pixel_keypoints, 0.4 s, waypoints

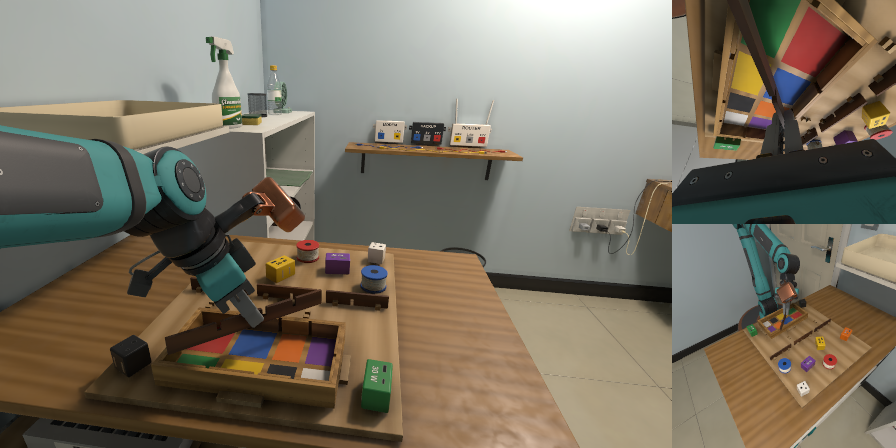R -123 133 515, 34 75 56, -54 -33 77, 4. Camera 402, 3 -93 -37

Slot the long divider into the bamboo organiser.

R371549521415658466417645467
